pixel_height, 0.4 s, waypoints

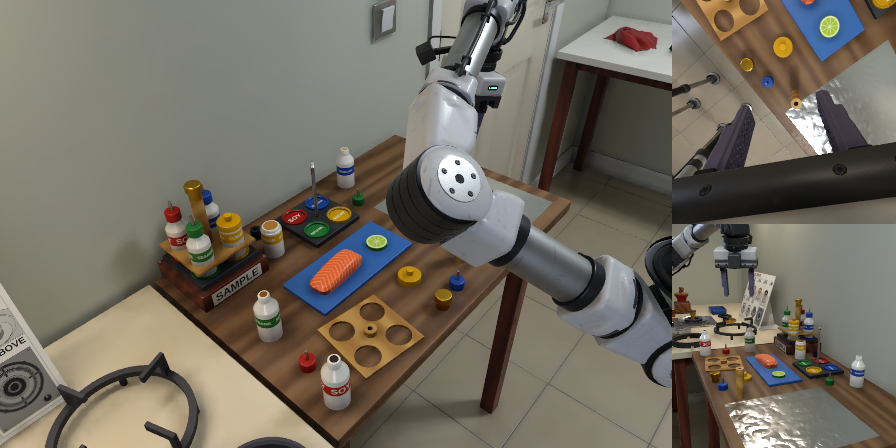R 174 431 777, -20 98 -7, -38 -1 93, 60. Base. Camera 735, -3 62 79, 100 5 0

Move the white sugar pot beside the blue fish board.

R361147285493502515500
